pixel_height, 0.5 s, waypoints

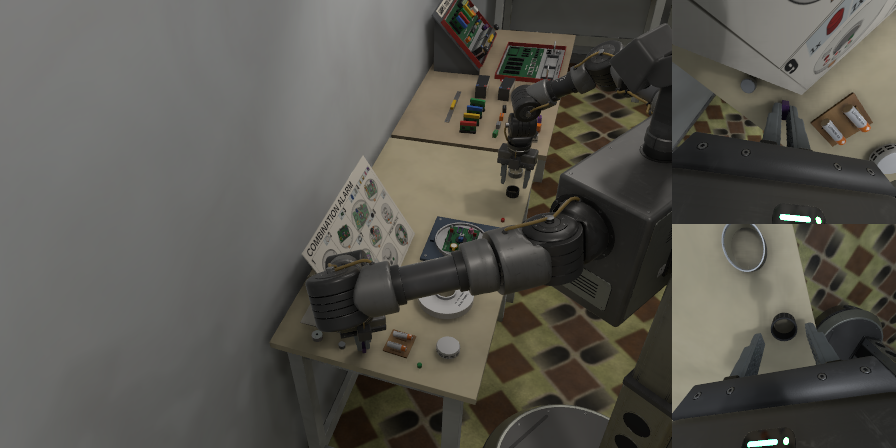R 458 1177 1523, 0 100 0, 88 1 -47, 58. L -39 1204 941, -1 100 7, 98 0 17, 9. Base. Camera 1227, -6 65 76, 100 9 0

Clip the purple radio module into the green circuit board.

R513181051 L367332052500500500491 B500500500
